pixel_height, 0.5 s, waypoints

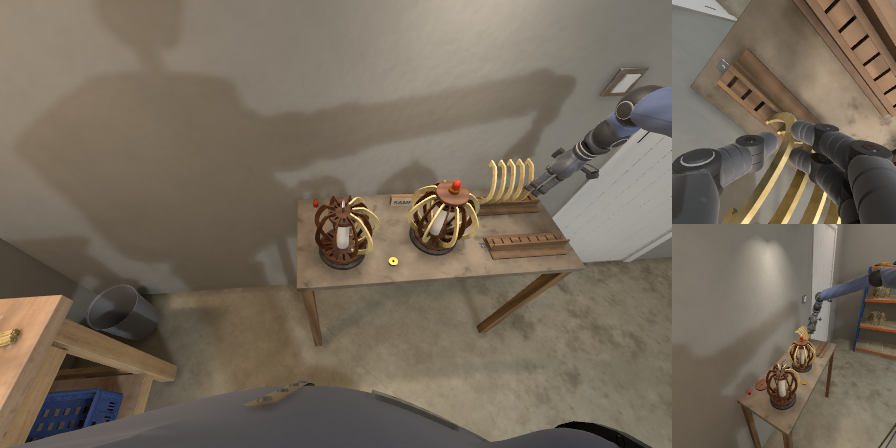R 693 708 700, -14 97 22, -69 7 -72, 12, tips 0 -18 177, 15 16 178, -15 16 178. Base. Head 8 53. Camera 870, -1 80 60, 100 1 0

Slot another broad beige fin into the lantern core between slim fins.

R534184162500500500488t500507500i500493500m500493500 B500500500
